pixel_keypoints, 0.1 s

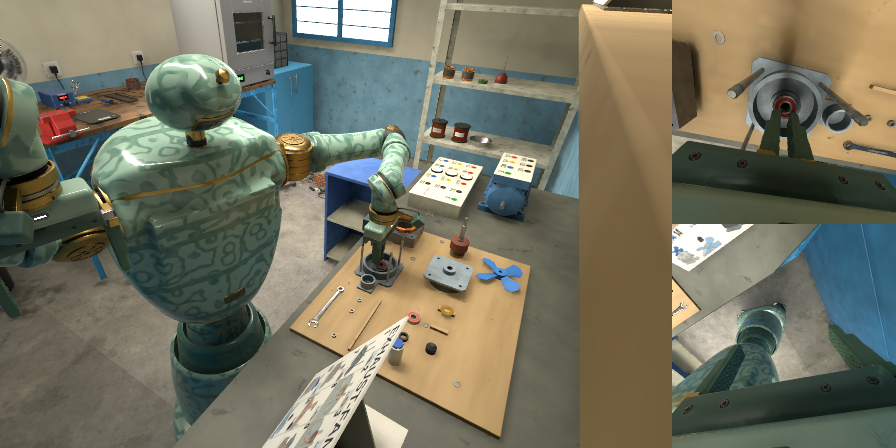R -333 72 442, -3 83 56, -72 37 -59, 110. L 109 87 918, -3 83 56, -50 47 -72, 10. Base. Camera 633, 3 -83 -56

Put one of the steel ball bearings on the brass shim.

R193460500 L545491500539551504542545496 B500500500
